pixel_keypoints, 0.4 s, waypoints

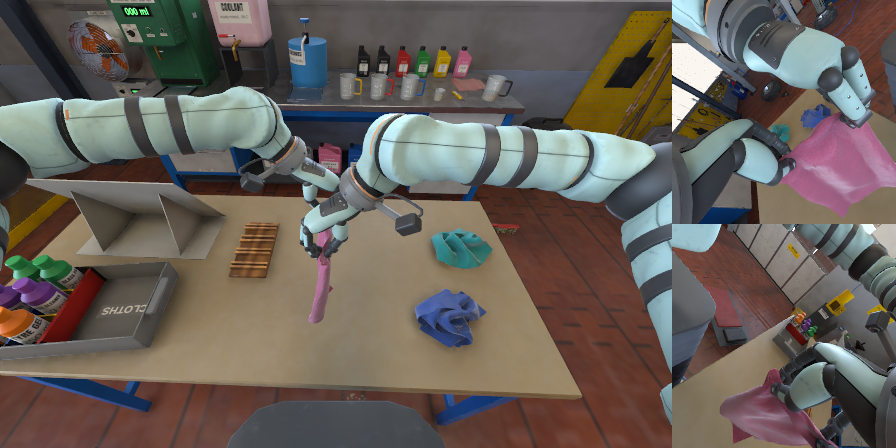R -17 46 418, 0 69 72, -100 5 -4, 0, tips 15 37 101, 17 51 105, 4 48 104. L -22 -21 483, 0 69 73, -100 4 -4, 0, tips 14 -39 101, 17 -50 106, 3 -49 105. Base. Head 0 45. Camera 1505, 0 -69 -72

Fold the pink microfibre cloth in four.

R486457500t503526484i500476488m500490494 L485400500482483500493482500t503474484i499526487m501512494 B500500500
